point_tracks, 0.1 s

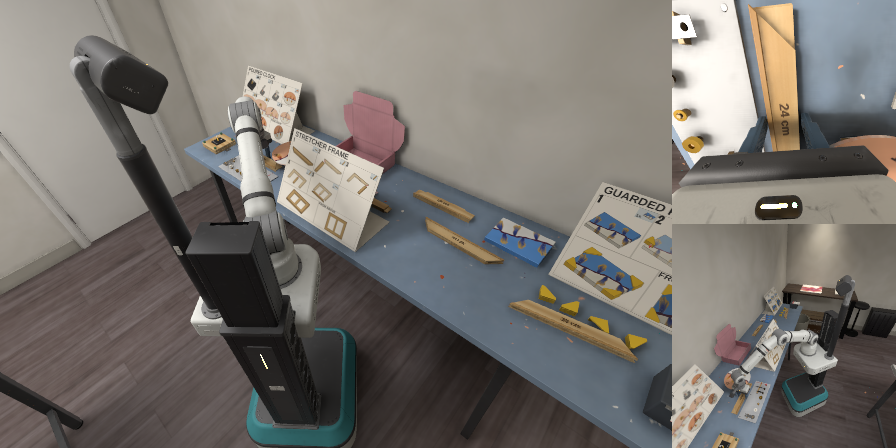R -338 -302 1625, 8 71 70, 68 -55 48, 49. Base. Camera 1758, -7 -72 -69
0: (256.5, 135.4, 1.542)
1: (256.8, 161.6, 1.609)
2: (268.3, 154.9, 1.642)
base: (0.000, 0.000, 0.000)

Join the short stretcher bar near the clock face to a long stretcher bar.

0: (252.3, 133.2, 1.557)
1: (252.7, 159.3, 1.624)
2: (264.2, 152.7, 1.657)
